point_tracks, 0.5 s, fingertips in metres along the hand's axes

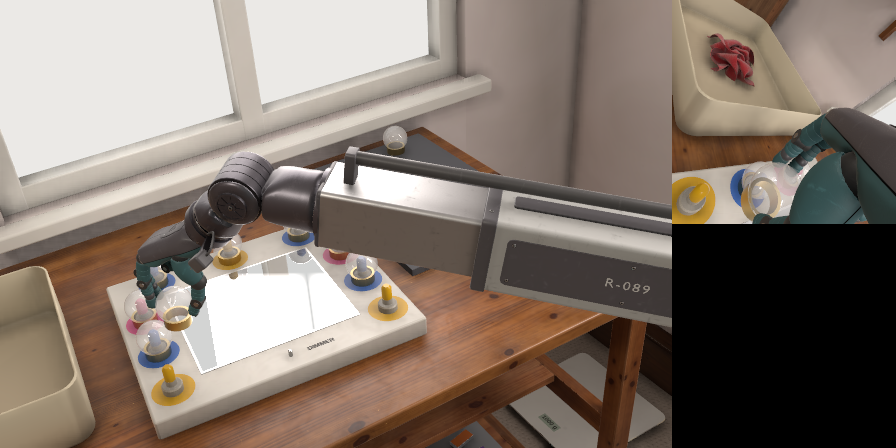R -224 104 1049, -2 81 58, -94 -21 27, 44, tips 16 15 122, 24 73 123, 6 74 122, -8 29 64, -17 31 56. Base. Camera 1566, -10 -84 -54
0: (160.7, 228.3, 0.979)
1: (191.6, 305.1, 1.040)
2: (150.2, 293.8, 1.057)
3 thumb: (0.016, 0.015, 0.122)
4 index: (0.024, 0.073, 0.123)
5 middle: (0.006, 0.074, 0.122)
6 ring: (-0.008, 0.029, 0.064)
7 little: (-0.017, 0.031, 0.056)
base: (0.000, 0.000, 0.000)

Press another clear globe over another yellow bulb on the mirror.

0: (142.2, 266.6, 0.955)
1: (170.0, 341.8, 1.018)
2: (137.2, 333.3, 1.030)
3 thumb: (0.018, 0.038, 0.116)
4 index: (0.022, 0.059, 0.120)
5 middle: (0.006, 0.063, 0.120)
6 ring: (-0.008, 0.029, 0.062)
7 little: (-0.017, 0.031, 0.057)
